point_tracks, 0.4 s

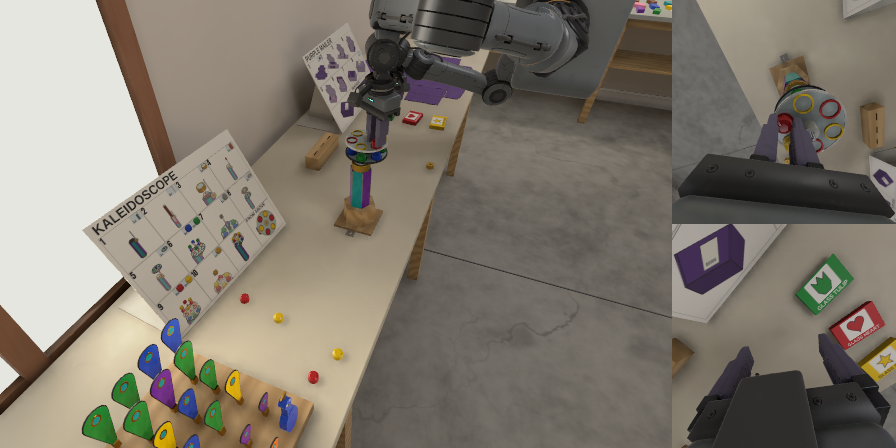R 182 -431 1500, -10 63 77, 84 -36 41, 94. L 99 -210 1005, 1 74 67, -60 -53 60, 20. Base. Camera 778, -1 -74 -67
0: (391.7, 75.3, 1.408)
1: (372.4, 109.0, 1.477)
2: (396.9, 101.3, 1.523)
10: (378.7, 90.5, 0.924)
11: (370.3, 134.2, 1.017)
12: (381.0, 140.8, 0.993)
base: (0.000, 0.000, 0.000)

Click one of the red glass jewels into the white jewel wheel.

10: (379.2, 95.4, 0.933)
11: (373.3, 139.9, 1.019)
12: (378.8, 143.3, 1.007)
